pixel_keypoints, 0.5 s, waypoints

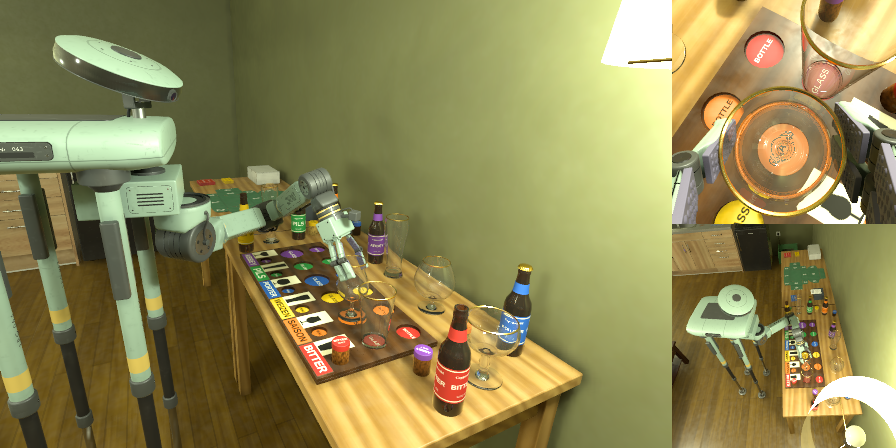R 49 116 1010, 42 91 0, -56 26 -79, 71. Base. Camera 602, 2 -95 -33

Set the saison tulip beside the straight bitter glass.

R498509504525563499509579508
